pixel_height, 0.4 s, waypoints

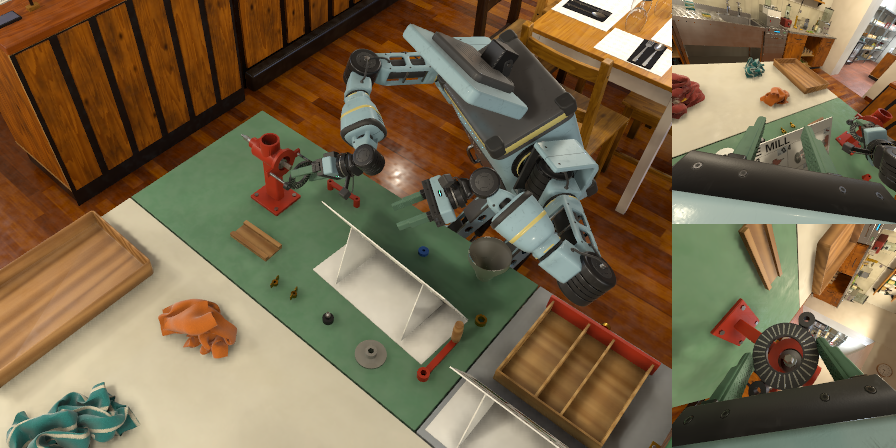R -91 1309 1290, -87 47 18, -48 -70 -53, 87. L 151 1135 986, -91 40 -12, -14 -2 99, 50. Base. Camera 1501, 0 76 65, 100 0 0

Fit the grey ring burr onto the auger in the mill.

R301172194500500501490 L400214368500500500500 B500500500
